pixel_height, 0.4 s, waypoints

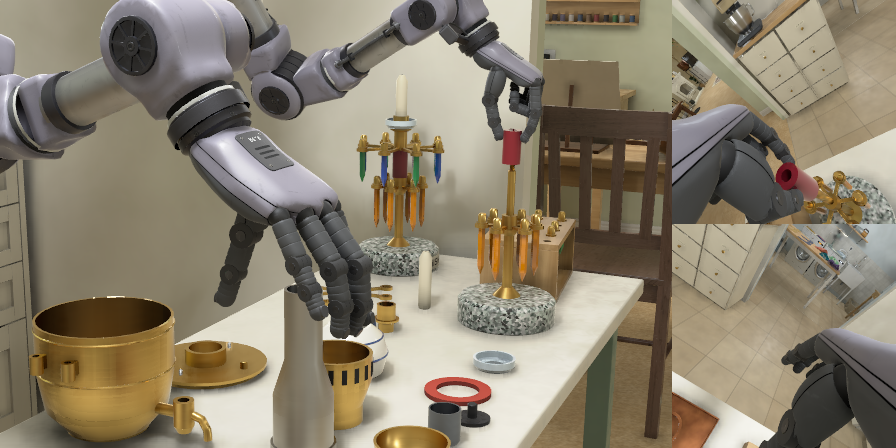R -34 235 771, 0 100 0, 88 0 -47, 96, tips 15 -12 123, 26 105 124, 5 106 125, -16 106 122, -40 102 103. L 271 208 1569, 0 100 2, -96 -1 28, 13, tips 15 -26 124, 22 -64 126, 5 -45 64, -12 -43 57, -28 -40 52. Base. Camera 506, 0 22 98, 100 -1 0

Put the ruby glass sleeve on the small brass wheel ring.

R289301271 L512148273498500500487t501493498i499507498m500500500r500500500l500500499 B500500500
